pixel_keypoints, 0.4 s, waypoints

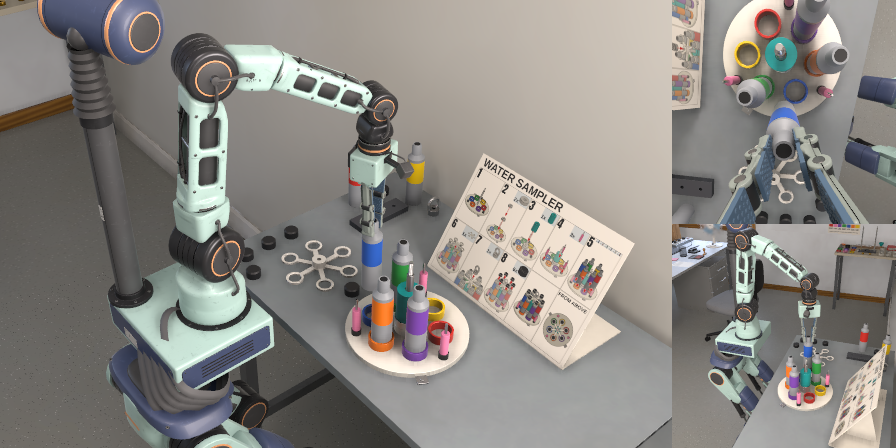R 76 -4 1719, 1 80 60, -49 53 -69, 24. Base. Camera 1264, 0 -81 -59

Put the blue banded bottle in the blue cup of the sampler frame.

R541456489542524484537532494 B500500501
